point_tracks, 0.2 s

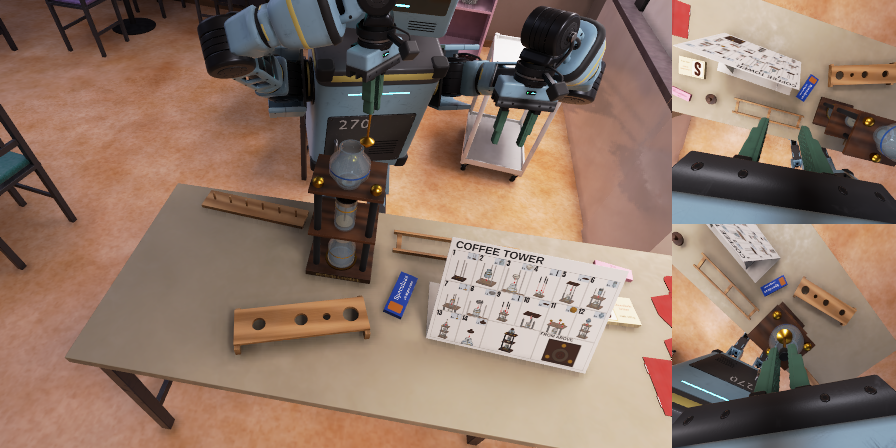R 72 -239 776, 1 71 71, -64 55 -54, 12. L 363 -180 810, -6 77 64, -99 -11 4, 42. Base. Camera 993, 5 -67 -74
0: (374.2, 42.5, 0.691)
1: (375.5, 101.2, 0.785)
2: (366.0, 107.5, 0.768)
10: (529.3, 80.3, 0.734)
11: (492.5, 136.0, 0.811)
12: (522.3, 139.1, 0.809)
base: (0.000, 0.000, 0.000)

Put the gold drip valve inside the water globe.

0: (360.9, 42.8, 0.714)
1: (362.9, 100.2, 0.806)
2: (355.0, 105.4, 0.791)
10: (529.0, 80.5, 0.734)
11: (492.2, 136.2, 0.811)
12: (522.1, 139.3, 0.809)
